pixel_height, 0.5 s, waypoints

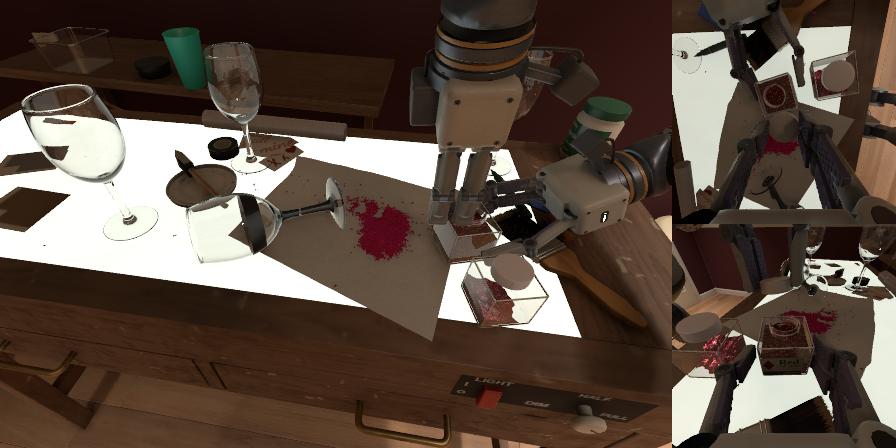R 185 303 304, -91 41 -11, -13 0 99, 70. L 123 229 285, 12 98 14, -12 16 -98, 36. Camera 332, 0 69 72, 100 0 0

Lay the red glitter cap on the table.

R532210058499503493500 L353242076500527506489
